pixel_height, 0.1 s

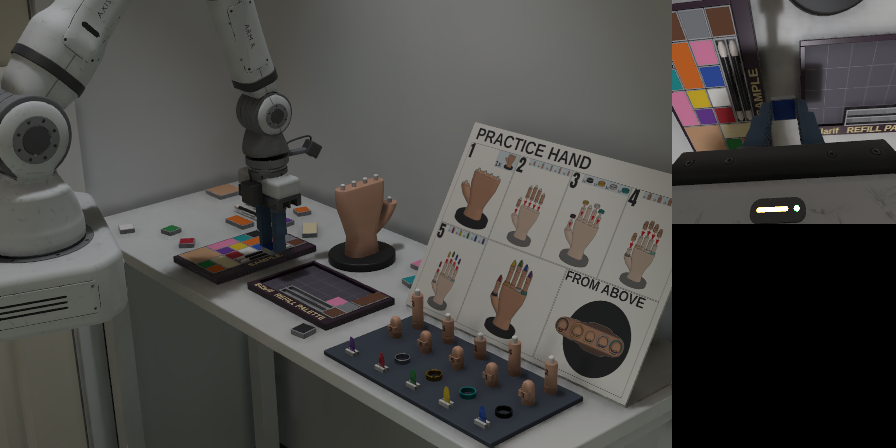R -131 680 1719, 0 100 1, 63 1 -77, 27. Base. Camera 737, -1 35 93, 100 4 0

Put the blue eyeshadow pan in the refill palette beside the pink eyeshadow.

R293252058499501500498 B500500500
